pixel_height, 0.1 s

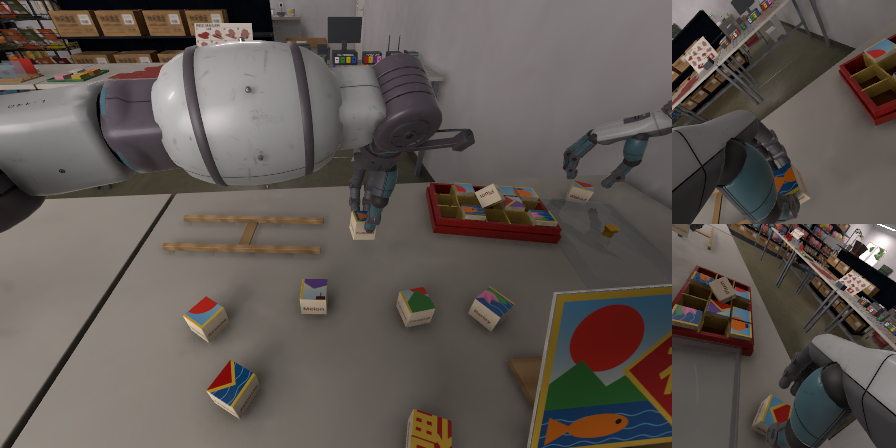R 644 354 626, 0 100 1, -78 -1 62, 52, tips 21 22 154, 30 94 155, 6 94 154. L 61 336 441, -9 99 -11, 14 -10 -99, 40, tips 21 -28 153, 30 -88 155, 6 -88 154. Base. Camera 428, 0 63 77, 100 0 0

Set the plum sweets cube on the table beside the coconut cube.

R593169090501501500504t500498500i500502500m500503500 L366213092500500500486t501490498i500506499m500503499 B500500500
